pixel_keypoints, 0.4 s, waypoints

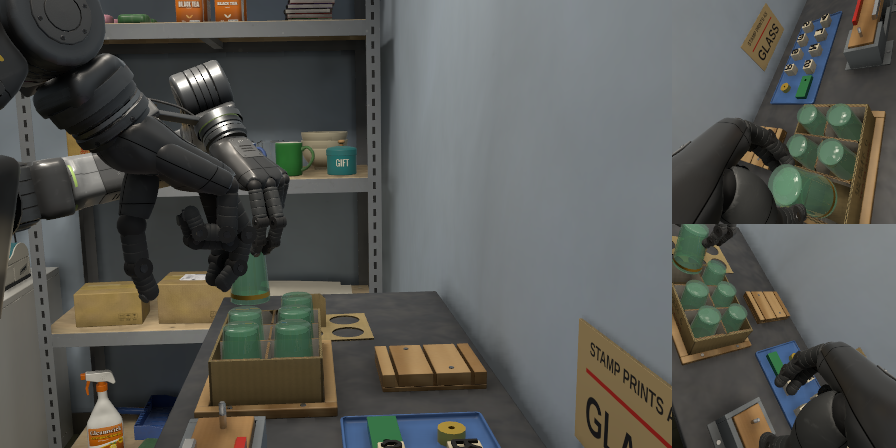R -126 45 567, 2 99 17, 80 -12 60, 47, tips 15 16 124, 24 78 126, 6 78 126, -10 40 66, -21 39 60. L -113 24 881, 2 98 17, -73 -10 67, 35, tips 15 -21 124, 24 -70 125, 7 -71 125, -10 -43 56, -22 -42 51. Base. Camera 328, -2 -99 -16

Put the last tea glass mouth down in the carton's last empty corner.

R341362501308589498387567503t500500500i500500500m500500500r500500499l500500500 L408406501402540495422547506t501483497i499508498m500509497r500500500l500500500 B500500500
